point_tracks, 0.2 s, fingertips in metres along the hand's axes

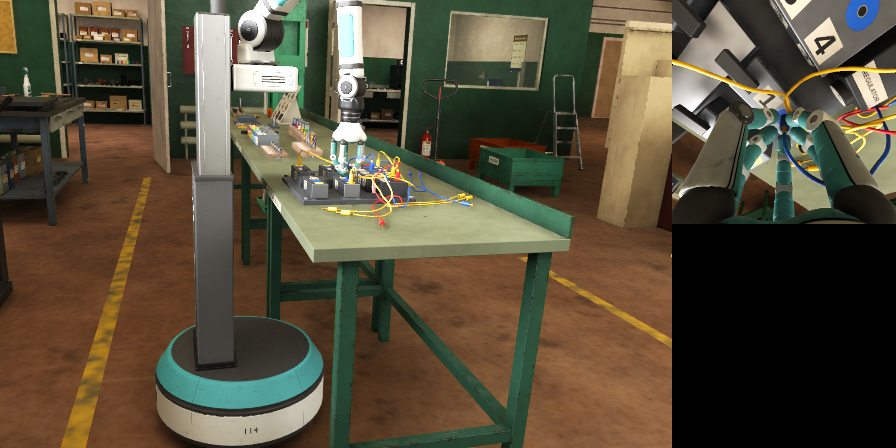R 37 -167 1770, -5 96 26, 21 27 -94, 22, tips 0 -23 146, 16 -5 148, 9 13 146, -11 15 148, -16 -5 148. Base. Camera 1259, 4 -96 -26
0: (348.8, 130.3, 1.738)
1: (345.3, 168.0, 1.789)
2: (348.3, 170.4, 1.750)
3 thumb: (0.000, -0.023, 0.146)
4 index: (0.016, -0.005, 0.148)
5 middle: (0.009, 0.013, 0.146)
6 ring: (-0.011, 0.015, 0.148)
7 little: (-0.016, -0.005, 0.148)
base: (0.000, 0.000, 0.000)

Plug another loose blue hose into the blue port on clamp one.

0: (348.7, 130.7, 1.738)
1: (344.6, 167.9, 1.797)
2: (348.8, 171.2, 1.743)
3 thumb: (0.000, -0.038, 0.147)
4 index: (0.016, -0.004, 0.149)
5 middle: (0.013, 0.019, 0.147)
6 ring: (-0.015, 0.020, 0.148)
7 little: (-0.014, -0.005, 0.147)
